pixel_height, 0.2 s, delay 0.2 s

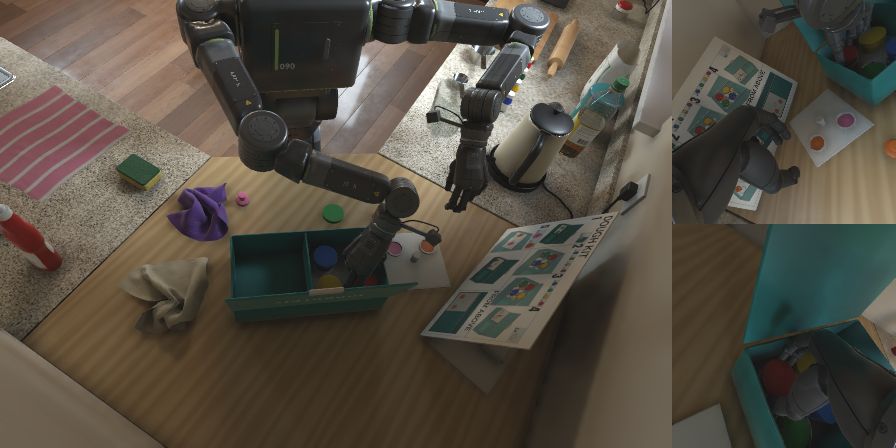R 180 913 421, 7 100 -6, -66 0 -75, 51, tips 15 13 124, 24 80 125, 6 80 125, -10 43 56, -22 42 51. L 379 826 611, 0 100 0, 0 0 100, 39, tips 15 -20 124, 24 -74 125, 6 -74 125, -10 -40 66, -21 -39 60. Base. Camera 988, 10 85 52, 99 -12 0

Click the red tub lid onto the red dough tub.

R364279072500500500485t499515498i499493499m500492498r500500500l500500500 L449195163500500500500t500500500i501500500m500500500r500500500l500500500 B500500500
